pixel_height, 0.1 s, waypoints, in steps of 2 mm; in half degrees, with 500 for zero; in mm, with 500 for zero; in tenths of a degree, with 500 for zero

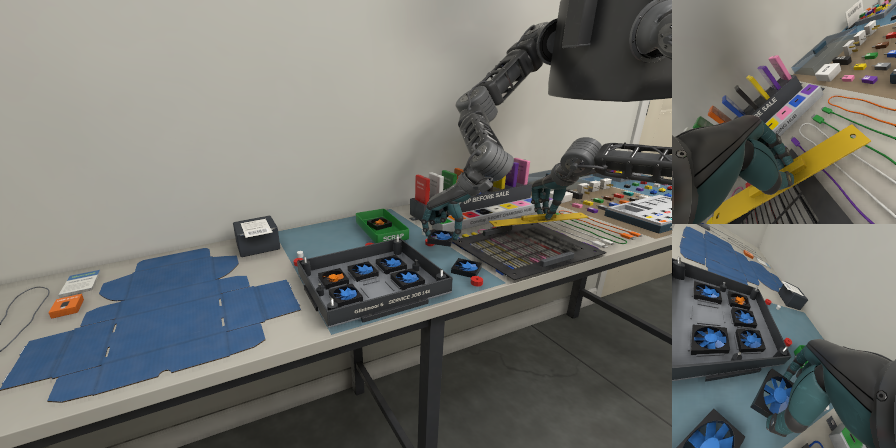R 250 418 895, 0 100 1, -90 0 43, 36, tips 15 11 124, 14 80 125, 6 44 63, -10 42 56. L 587 427 1013, -1 100 3, 12 3 -99, 7, tips 14 -35 124, 23 -57 125, 6 -58 125, -10 -43 56. Base. Camera 1292, -2 38 92, 100 6 0

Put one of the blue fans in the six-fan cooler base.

R446236437500475500485t501519498i502482497m500501499r500501499 L545212433500500500493t502486495i499509497m500507496r500500500 B500500500
